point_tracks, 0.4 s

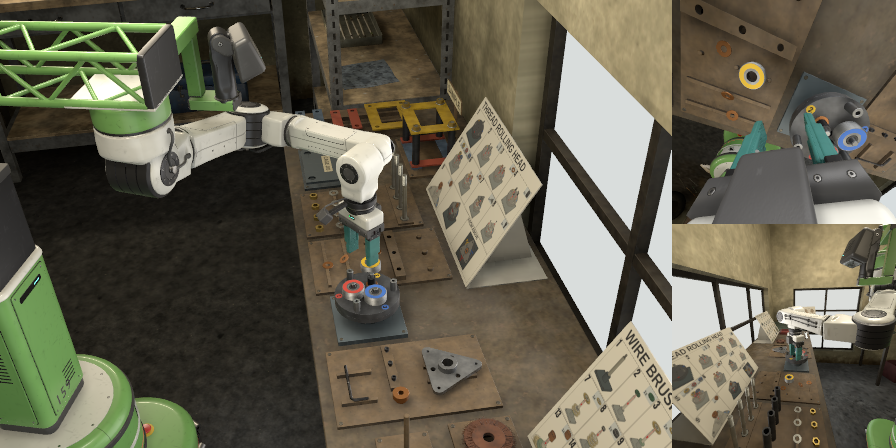R 58 63 1707, 5 81 58, 64 42 -64, 55. Base. Camera 1962, -5 -81 -58
0: (359.5, 206.8, 1.637)
1: (350.1, 244.1, 1.731)
2: (372.7, 259.3, 1.683)
base: (0.000, 0.000, 0.000)

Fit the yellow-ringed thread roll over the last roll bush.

0: (364.7, 207.9, 1.696)
1: (352.2, 246.2, 1.783)
2: (380.3, 256.3, 1.748)
